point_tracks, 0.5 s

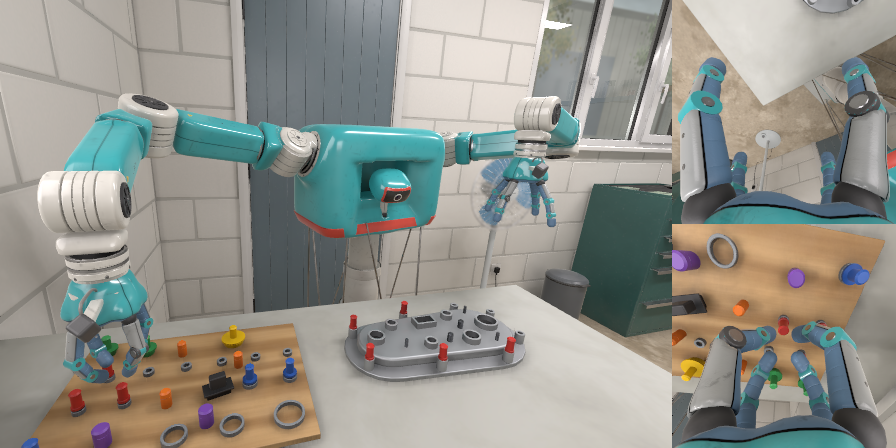R -283 180 416, -4 96 28, -93 -14 34, 26, tips 0 -20 123, 19 0 123, 0 19 123, -20 0 123. L 411 -23 726, -4 96 27, -86 11 -49, 126, tips 0 73 123, 73 0 123, 0 -73 123, -73 0 123. Base. Camera 1253, 4 -96 -27
0: (101.4, 277.2, 0.383)
1: (128.7, 366.9, 0.408)
2: (104.0, 356.9, 0.423)
3: (0.000, -0.020, 0.123)
4: (0.019, 0.000, 0.123)
5: (0.000, 0.019, 0.123)
6: (-0.020, 0.000, 0.123)
10: (527.1, 159.0, 0.694)
11: (496.5, 216.0, 0.690)
12: (534.4, 210.1, 0.762)
13: (0.000, 0.073, 0.123)
14: (0.073, 0.000, 0.123)
15: (0.000, -0.073, 0.123)
16: (-0.073, 0.000, 0.123)
base: (0.000, 0.000, 0.000)

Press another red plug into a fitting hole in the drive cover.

0: (103.2, 283.6, 0.385)
1: (130.2, 372.5, 0.410)
2: (105.2, 362.2, 0.426)
4: (0.020, 0.000, 0.123)
5: (0.000, 0.020, 0.123)
10: (527.1, 159.0, 0.694)
11: (496.6, 216.0, 0.690)
12: (534.5, 210.1, 0.762)
